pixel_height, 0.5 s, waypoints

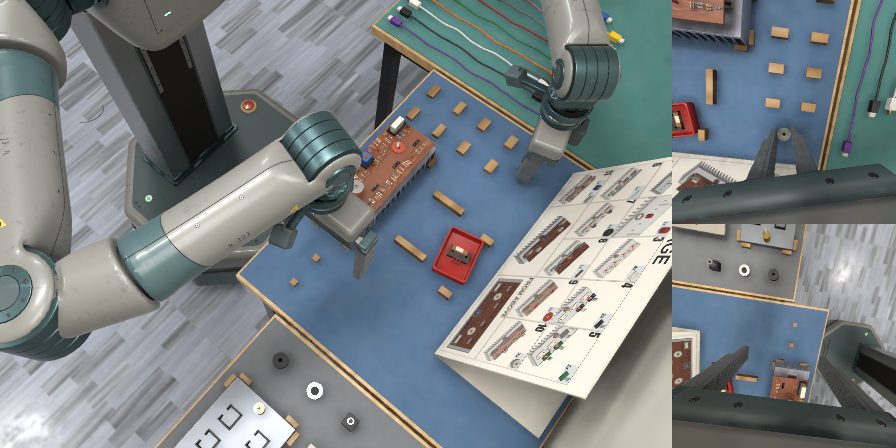R -14 802 319, 0 100 0, -77 0 64, 128. L 339 893 495, 0 100 0, 42 0 91, 24. Base. Camera 920, 0 92 40, 100 0 0

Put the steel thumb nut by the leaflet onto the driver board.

R323240118500500500501 L535139115500491500477 B500500500
